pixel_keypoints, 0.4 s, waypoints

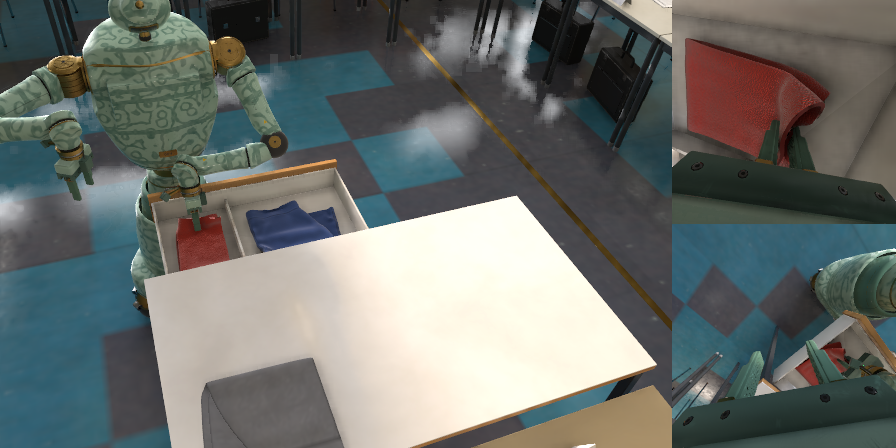R -717 -101 1715, -4 72 69, 19 -67 72, 60. L -463 5 2015, 5 87 49, -31 -46 84, 14. Base. Camera 2150, 4 -71 -70

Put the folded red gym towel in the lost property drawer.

L355453500361496503362505497 B500500500
